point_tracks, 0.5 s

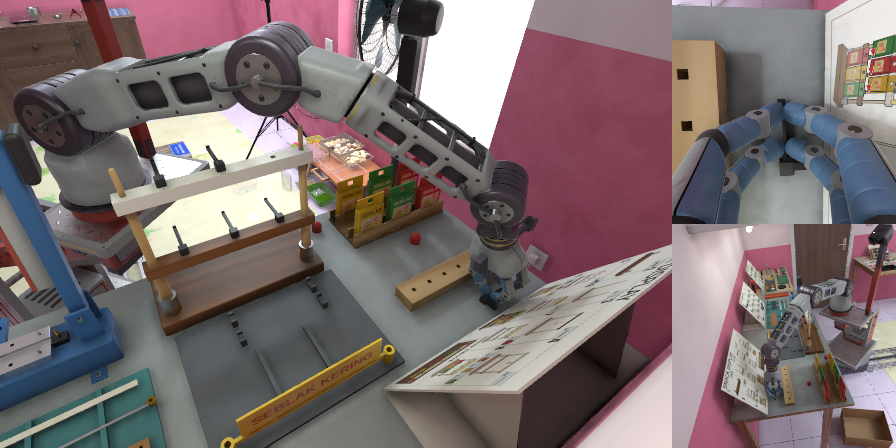R 318 123 720, 29 67 68, 53 48 -70, 0, tips 18 -6 146, 18 7 146, -18 8 146, -18 -8 146. Base. Camera 572, 1 -77 -64
0: (497.4, 247.7, 0.638)
1: (492.4, 282.7, 0.727)
2: (500.9, 288.8, 0.713)
3: (0.018, -0.006, 0.146)
4: (0.018, 0.007, 0.146)
5: (-0.018, 0.008, 0.146)
6: (-0.018, -0.008, 0.146)
base: (0.000, 0.000, 0.000)

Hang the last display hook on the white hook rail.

0: (496.4, 233.4, 0.614)
1: (488.9, 269.7, 0.706)
2: (498.5, 275.0, 0.694)
3: (0.018, -0.004, 0.145)
4: (0.018, 0.004, 0.144)
5: (-0.018, 0.004, 0.145)
6: (-0.018, -0.003, 0.144)
